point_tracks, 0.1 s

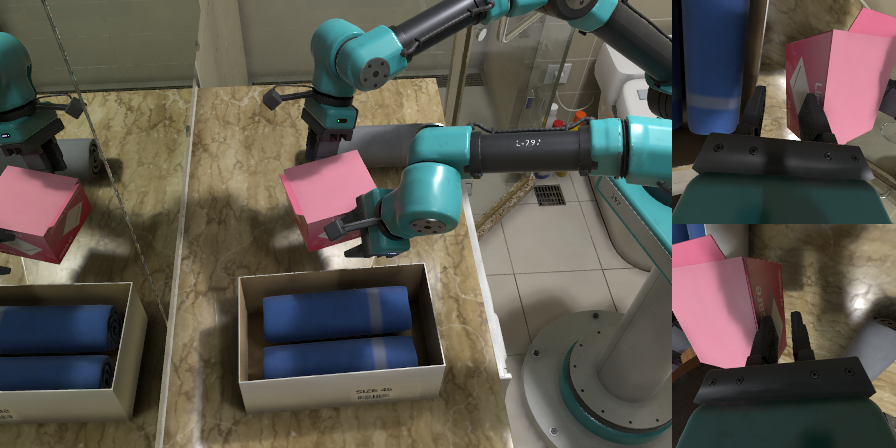R -28 -117 1228, -20 86 47, -42 -51 75, 19. L 31 20 1135, -52 27 81, -13 -96 24, 43. Camera 1093, -1 -62 -79
0: (332.5, 89.2, 1.172)
1: (323.7, 160.3, 1.214)
2: (314.4, 150.3, 1.243)
10: (399.3, 214.1, 1.038)
11: (352.2, 216.6, 1.143)
12: (357.5, 254.6, 1.128)

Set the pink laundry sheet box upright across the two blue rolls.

0: (333.3, 91.3, 1.169)
1: (325.5, 163.0, 1.210)
2: (315.6, 152.6, 1.241)
10: (398.7, 211.9, 1.041)
11: (351.6, 213.6, 1.146)
12: (356.8, 252.7, 1.131)
